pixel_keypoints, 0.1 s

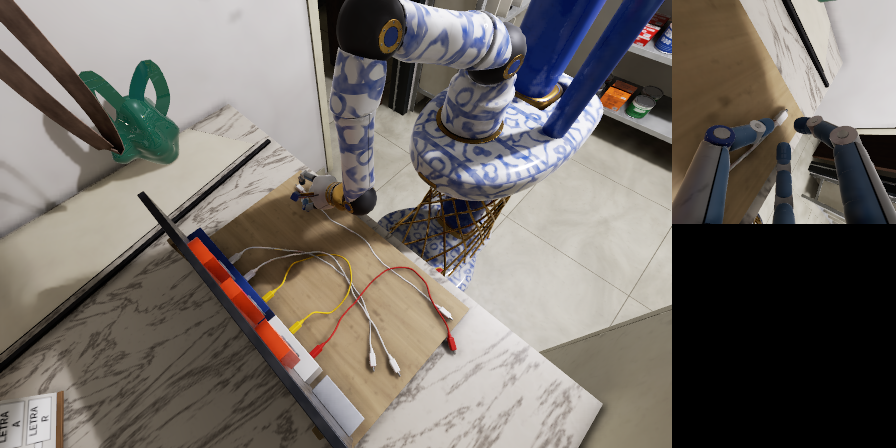R -81 -99 897, -53 -18 83, 39 -92 5, 27, tips 0 -21 146, 19 11 147, -19 11 147. Base. Camera 772, -6 -52 -85

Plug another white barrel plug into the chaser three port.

R490450505466456505473434505i500500500m500500500 B500500500
